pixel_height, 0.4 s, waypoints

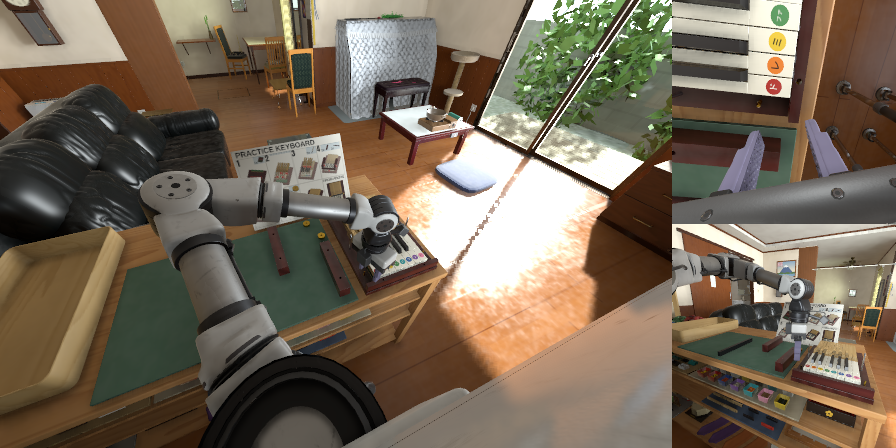R 96 556 349, 0 100 0, 65 0 -76, 45. Base. Camera 661, 0 72 69, 100 0 0

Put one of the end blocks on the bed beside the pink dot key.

R356265107500442500500 B500500500
